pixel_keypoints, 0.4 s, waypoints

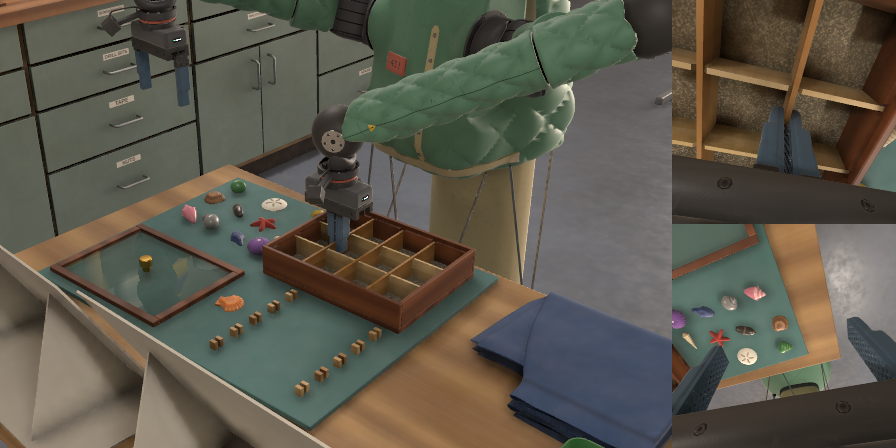R -312 -243 1653, 0 88 48, -69 -35 63, 110. L 4 35 1567, 0 88 48, -77 -30 56, 3. Base. Camera 822, 0 -88 -48

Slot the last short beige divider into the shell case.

R323204500 L502435500493523502510533497 B500500500
